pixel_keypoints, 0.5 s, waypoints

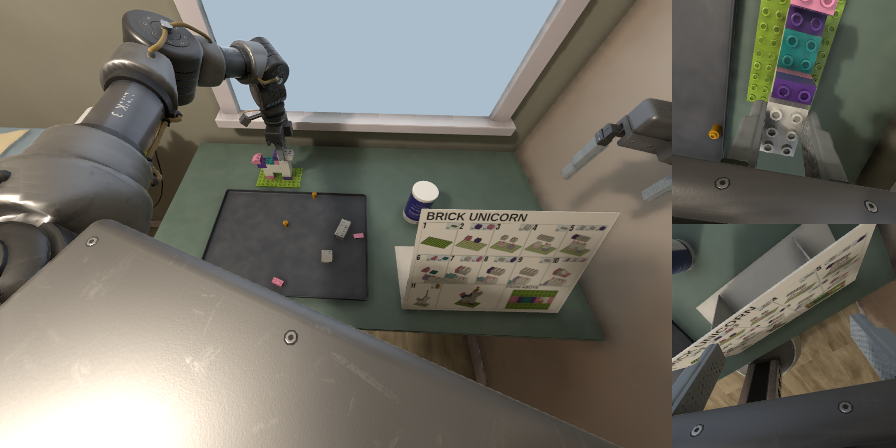R 456 -71 407, 0 52 85, 92 33 -20, 110. L -177 -238 815, 0 52 85, 6 -85 52, 30. Head 23 58. Camera 696, 0 -52 -85

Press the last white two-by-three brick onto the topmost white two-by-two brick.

R858338500728418500818453500 L439346504447387501445399507
